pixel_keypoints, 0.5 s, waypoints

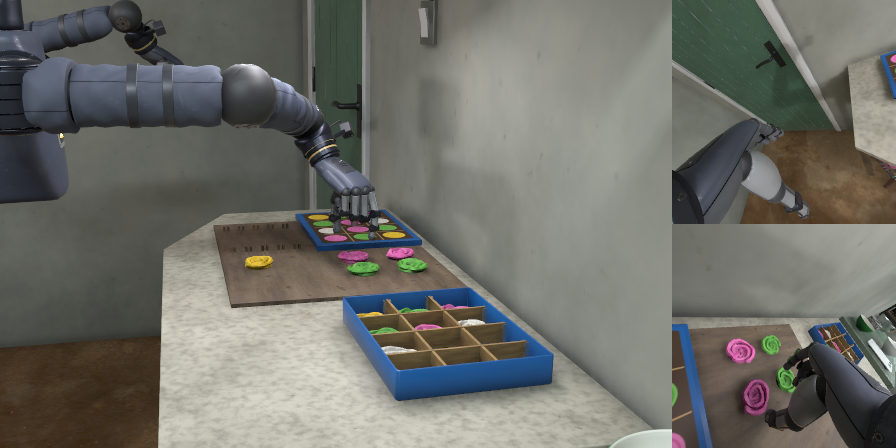R 34 10 1464, 1 97 24, 77 14 -62, 44, tips 15 6 124, 15 87 125, 6 44 74, -10 40 66, -21 39 59. L -390 -293 1894, 0 97 24, -68 18 -71, 96, tips 15 12 123, 21 -106 124, 4 -106 125, -13 -107 122, -28 -104 102. Base. Camera 436, 0 -97 -24

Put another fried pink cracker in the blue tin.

R516416513502507514531514512t500499500i500500500m500500500r500500500l500500500 L334239500
